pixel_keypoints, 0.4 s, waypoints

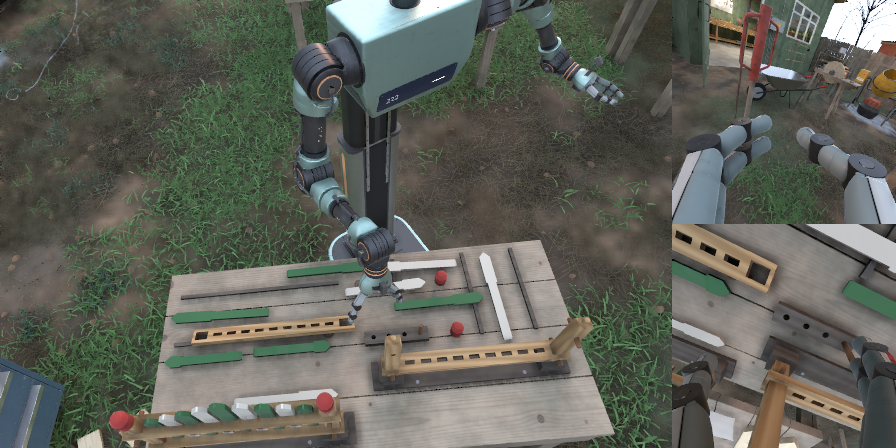R 105 226 1223, 5 75 67, 87 -36 34, 126, tips 0 -75 146, 12 74 147, -12 74 147. L 922 -414 1491, 71 65 -28, -66 49 -57, 24, tips 0 21 146, 12 -20 147, -12 -20 146. Base. Camera 1323, -8 -56 -82

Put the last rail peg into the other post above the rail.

R537580500514641500558606500 L743282499772316497777308501t500500500i500500500m500500500 B498538555
